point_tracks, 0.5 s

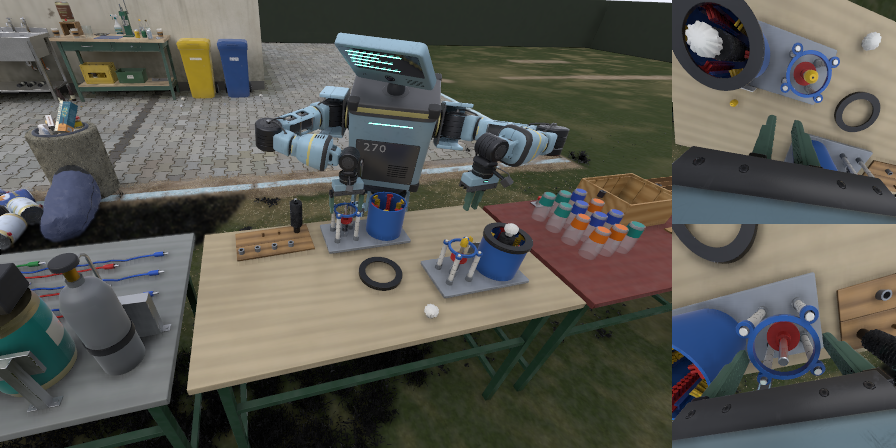R 39 -61 1227, -4 81 59, -97 11 -22, 103. L 455 -61 1060, -4 81 59, -94 16 -29, 23. Base. Camera 833, 4 -80 -59
0: (346.9, 180.2, 1.157)
1: (359.9, 205.8, 1.241)
2: (329.7, 209.0, 1.214)
10: (480.9, 172.9, 0.990)
11: (464.4, 205.8, 1.054)
12: (474.8, 204.0, 1.067)
base: (0.000, 0.000, 0.000)

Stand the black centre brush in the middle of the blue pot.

0: (345.2, 174.4, 1.144)
1: (359.0, 201.0, 1.227)
2: (327.3, 203.5, 1.203)
10: (480.8, 172.9, 0.989)
11: (464.4, 205.8, 1.054)
12: (474.8, 204.0, 1.066)
